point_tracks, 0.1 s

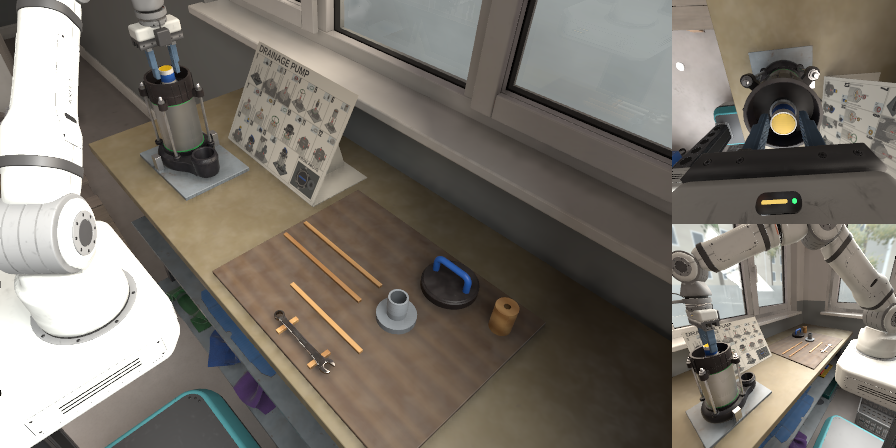R -429 -388 1207, 0 73 69, 75 -45 48, 43. Base. Camera 809, -1 -73 -68
0: (152.6, 21.1, 1.125)
1: (153.7, 73.2, 1.192)
2: (176.5, 65.7, 1.222)
base: (0.000, 0.000, 0.000)

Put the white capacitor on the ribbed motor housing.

0: (152.6, 21.1, 1.125)
1: (153.1, 73.4, 1.191)
2: (177.1, 65.6, 1.223)
